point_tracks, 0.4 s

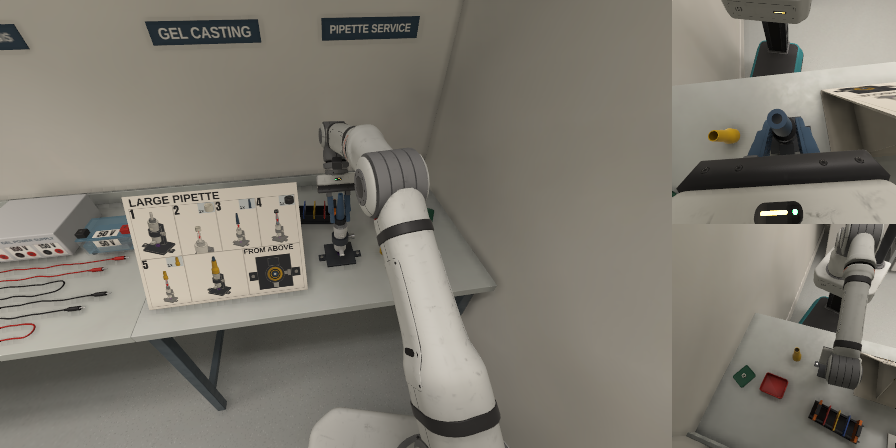R 11 -17 776, 8 99 14, -99 9 -10, 32. Camera 670, 0 -74 -67
0: (335.8, 173.4, 0.759)
1: (348.2, 216.1, 0.778)
2: (329.9, 217.8, 0.773)

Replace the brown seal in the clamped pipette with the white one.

0: (331.9, 173.2, 0.757)
1: (342.2, 215.7, 0.778)
2: (334.8, 217.0, 0.774)
